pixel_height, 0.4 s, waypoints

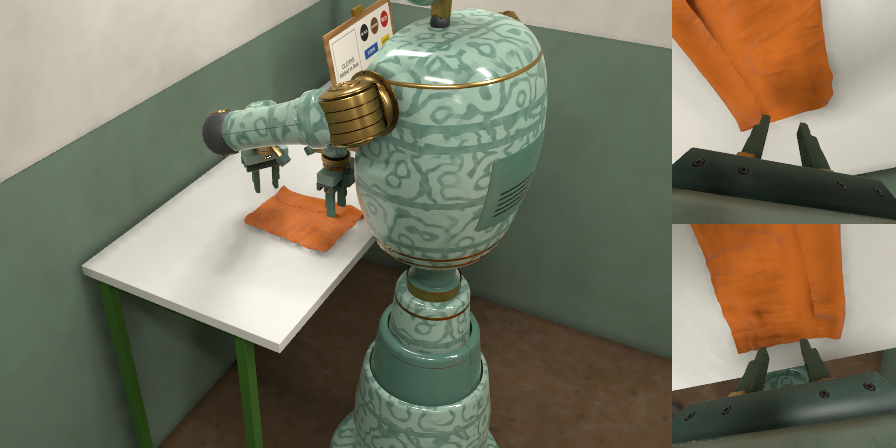R -2 996 1506, 0 100 0, 48 0 88, 44. L -183 995 1607, -3 99 12, -91 2 -42, 38. Base. Camera 1075, 0 57 82, 100 0 0

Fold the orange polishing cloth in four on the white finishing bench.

R324215078500500500500 L255194079491443494503 B500500500
